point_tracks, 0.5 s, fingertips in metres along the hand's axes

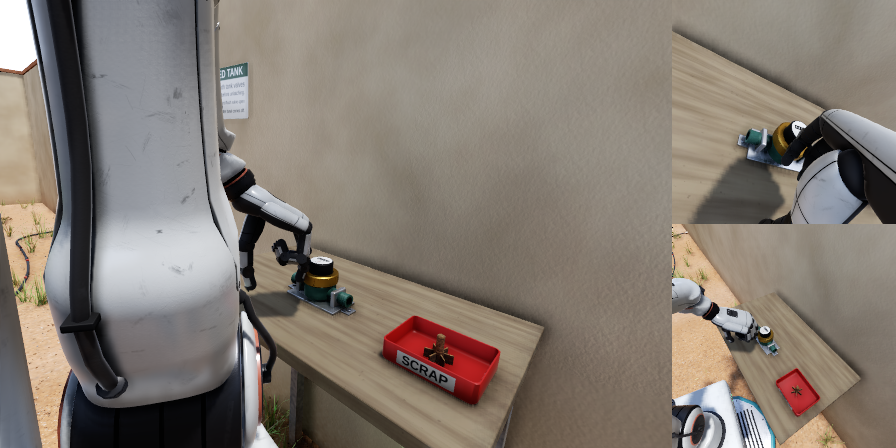R -116 106 636, -5 97 22, 88 -6 47, 54, tips 21 12 177, 23 114 178, 9 61 105, -14 57 94, -30 55 84. Camera 1099, 6 -97 -22
0: (277.8, 217.2, 0.610)
1: (258.8, 278.5, 0.618)
2: (294.6, 273.4, 0.653)
3 thumb: (0.021, 0.012, 0.177)
4 index: (0.023, 0.114, 0.178)
5 middle: (0.009, 0.061, 0.105)
6 ring: (-0.014, 0.057, 0.094)
7 little: (-0.030, 0.055, 0.084)

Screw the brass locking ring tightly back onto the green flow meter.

0: (299.4, 212.2, 0.678)
1: (281.4, 268.1, 0.682)
2: (312.8, 262.6, 0.726)
3 thumb: (0.021, 0.012, 0.176)
4 index: (0.021, 0.121, 0.178)
5 middle: (0.009, 0.062, 0.105)
